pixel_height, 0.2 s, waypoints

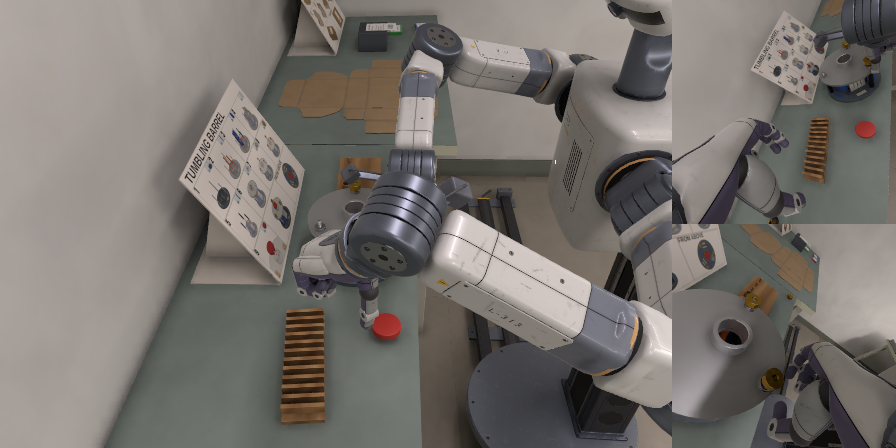R 99 651 783, 0 100 0, 19 0 98, 19, tips 17 23 106, 17 71 108, 7 43 73, -10 40 63, -21 40 56. L -14 486 441, 1 100 0, 63 0 -77, 63, tips 15 -8 124, 23 -86 126, 6 -85 126, -10 -41 66, -22 -39 59. Base. Camera 771, -3 63 77, 100 5 0

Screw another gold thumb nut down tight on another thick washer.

R397218121500500500499t500500500i500500500m500500501r500500502l500500501 L344299285500500500501t500501500i500500500m500500500r500500500l500500500
